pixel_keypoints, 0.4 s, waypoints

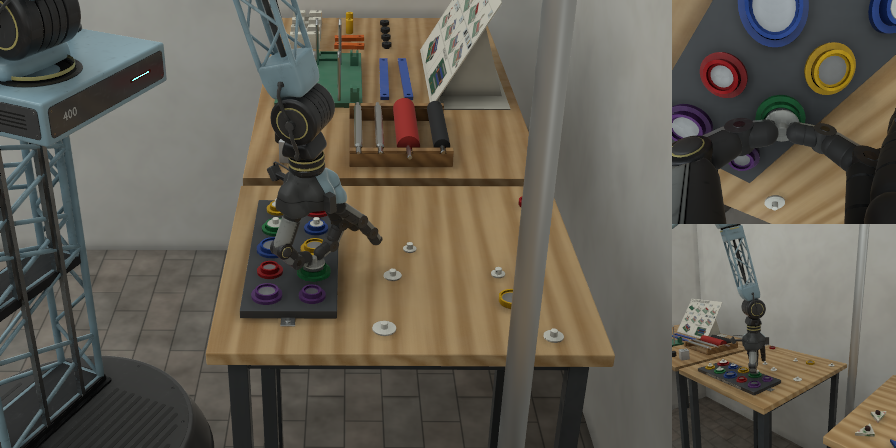R -38 60 1720, 5 85 52, 78 -36 51, 7, tips 0 -18 158, 30 117 163, 0 13 160, -30 115 164. Camera 934, 0 -87 -49

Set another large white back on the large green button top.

R473467502472559503482552501t500501499i500503498m500497499r500500500
